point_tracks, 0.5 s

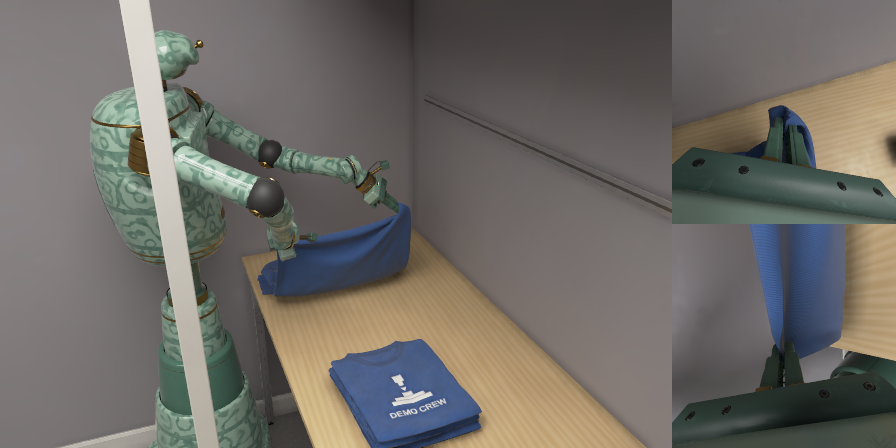R -163 69 1928, -7 20 98, 29 94 -17, 4. L 199 -51 1987, 77 57 29, -15 60 -78, 6. Base. Camera 1072, -4 -91 -41
0: (282.5, 238.5, 1.811)
1: (281.7, 241.5, 1.930)
2: (283.9, 248.9, 1.926)
10: (368.9, 185.2, 1.953)
11: (396.7, 209.5, 1.977)
12: (397.3, 204.8, 1.998)
base: (0.000, 0.000, 0.000)

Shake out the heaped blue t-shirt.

0: (283.6, 242.9, 1.805)
1: (283.4, 248.7, 1.923)
2: (285.6, 255.8, 1.917)
10: (370.2, 192.3, 1.948)
11: (398.3, 216.7, 1.970)
12: (399.4, 211.5, 1.990)
